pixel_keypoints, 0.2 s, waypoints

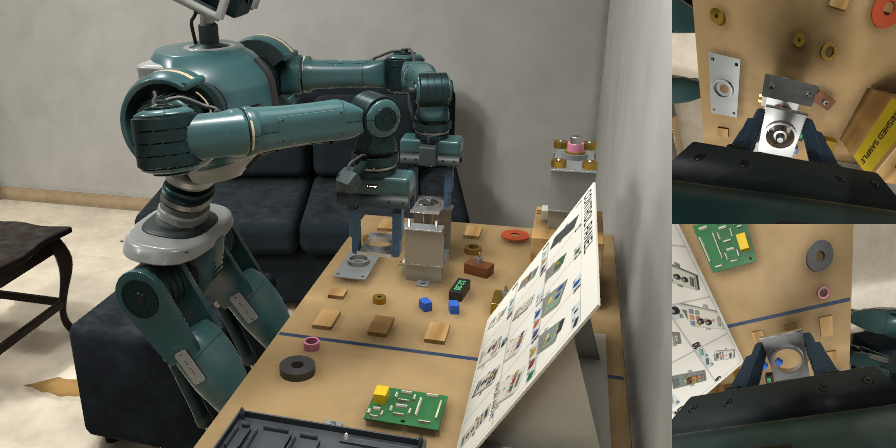R 63 35 1193, 3 93 37, -96 -7 28, 53. L 181 -50 1471, 3 93 37, 96 8 -28, 53. Base. Camera 649, -3 -93 -37

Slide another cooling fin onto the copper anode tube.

R538422500559535501520529499 L594378503609471504576467502 B500500500
